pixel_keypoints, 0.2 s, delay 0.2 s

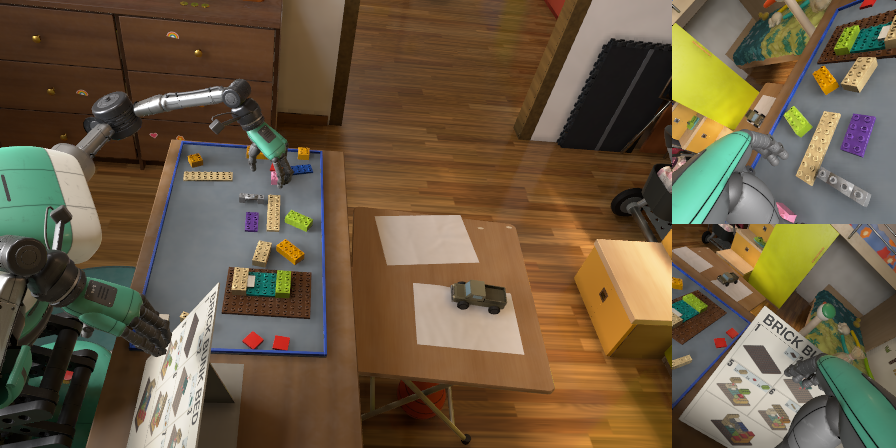R -329 171 893, -12 70 71, 99 6 10, 96, tips 15 -12 123, 21 106 124, 4 106 125, -13 107 122, -28 104 102. L -175 -127 1463, -11 65 75, -85 -45 27, 75, tips 15 -2 124, 24 -92 126, 6 -92 125, -10 -40 66, -22 -39 60. Base. Camera 1821, 11 -70 -71

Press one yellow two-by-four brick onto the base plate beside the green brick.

R278590500 L428343543408390532444404545t500500500i500500500m500500500r500500500l500500500 B500500500
